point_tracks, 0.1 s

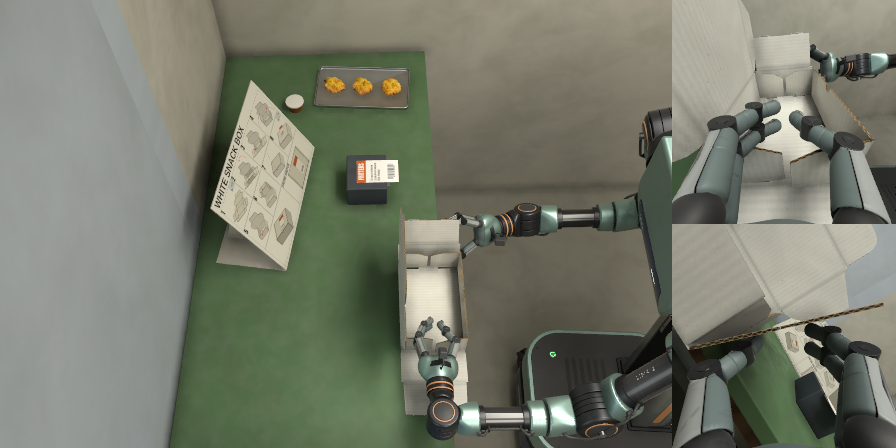R 280 41 1777, -95 22 -23, -9 -87 -49, 45, tips 0 -32 145, 12 30 147, -12 31 147. L 232 239 1635, 2 -75 66, 100 7 4, 8, tips 0 14 144, 12 -12 146, -12 -10 145. Base. Camera 2368, -6 -55 -83
0: (486.8, 228.5, 1.805)
1: (444.7, 249.9, 1.793)
2: (444.5, 228.1, 1.761)
3: (0.000, -0.032, 0.145)
4: (0.012, 0.030, 0.147)
5: (-0.012, 0.031, 0.147)
10: (437.5, 370.4, 1.555)
11: (439.6, 325.4, 1.635)
12: (427.8, 324.6, 1.634)
13: (0.000, 0.014, 0.144)
14: (0.012, -0.012, 0.146)
15: (-0.012, -0.010, 0.145)
base: (0.000, 0.000, 0.000)

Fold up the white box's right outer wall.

0: (485.1, 226.6, 1.794)
1: (443.4, 251.1, 1.788)
2: (444.0, 229.1, 1.742)
3: (0.000, -0.037, 0.145)
4: (0.012, 0.033, 0.147)
5: (-0.012, 0.034, 0.147)
10: (437.6, 371.4, 1.559)
11: (439.7, 326.3, 1.639)
12: (427.8, 325.6, 1.638)
13: (0.000, 0.014, 0.143)
14: (0.012, -0.010, 0.146)
